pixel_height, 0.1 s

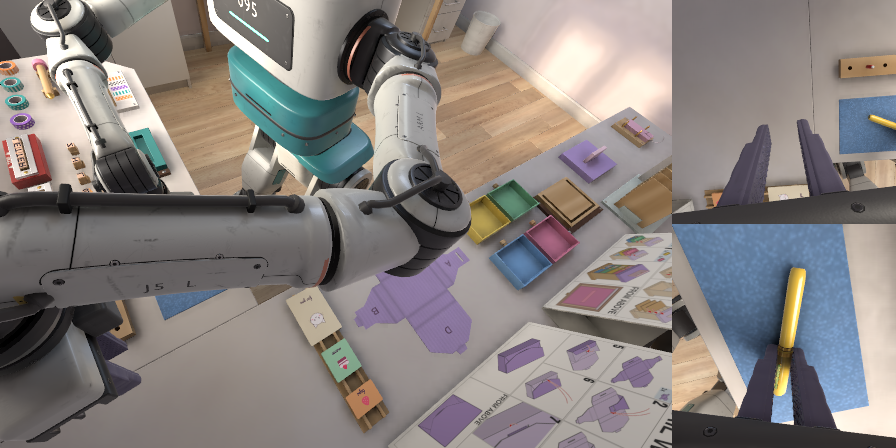R -237 643 332, -2 99 15, -99 0 -15, 16. L -173 408 50, -1 100 -2, -60 1 80, 30. Base. Camera 661, 14 84 52, 99 -16 0

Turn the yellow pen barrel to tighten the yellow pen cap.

R177237018500500500524 B500500500
